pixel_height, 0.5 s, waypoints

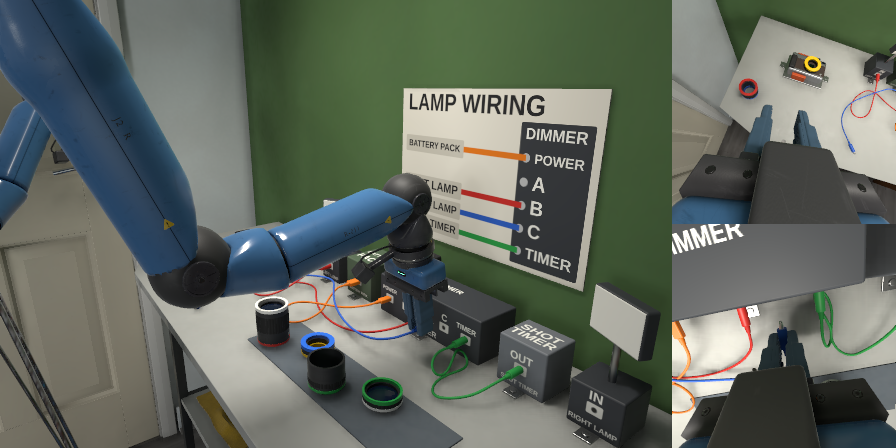R 132 388 703, 15 98 11, 55 1 -84, 11. L -474 172 1100, 53 70 48, 67 0 -74, 30. Base. Camera 448, -1 29 96, 100 2 0

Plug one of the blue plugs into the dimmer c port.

R428328045498499500489 L133161276500500500500 B500500500
